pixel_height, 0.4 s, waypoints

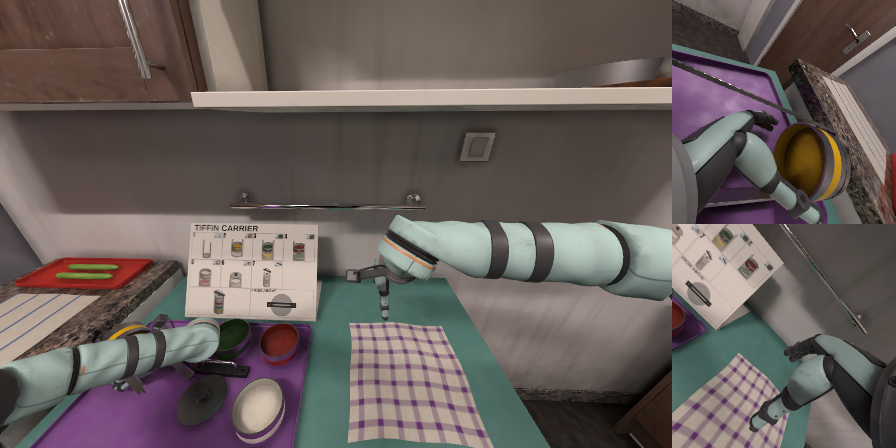R 91 332 352, 0 100 0, 4 0 100, 81, tips 13 -10 103, 18 89 104, 3 90 105. L -497 517 361, -82 17 54, 40 -50 77, 81, tips 13 24 96, 18 -102 96, 3 -102 97. Base. Camera 578, 0 43 90, 100 1 0

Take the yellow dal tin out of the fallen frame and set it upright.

R380294246 L131347056500501500500t500491504i500507503m500504501 B500500500
